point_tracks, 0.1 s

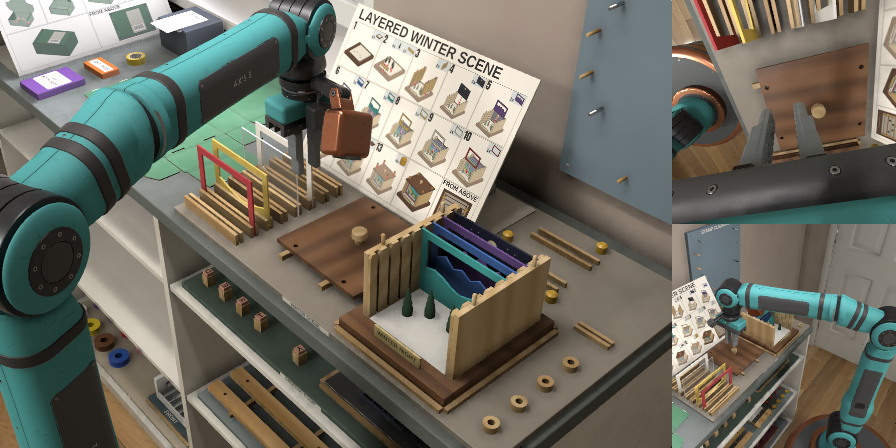R -47 -96 1343, 1 82 58, 76 -38 52, 22. Base. Camera 875, -1 -81 -58
0: (302.1, 91.3, 1.274)
1: (294.4, 166.0, 1.332)
2: (315.4, 156.7, 1.354)
base: (0.000, 0.000, 0.000)

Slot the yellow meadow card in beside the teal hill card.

0: (268.0, 79.7, 1.315)
1: (261.4, 152.4, 1.374)
2: (282.3, 143.6, 1.396)
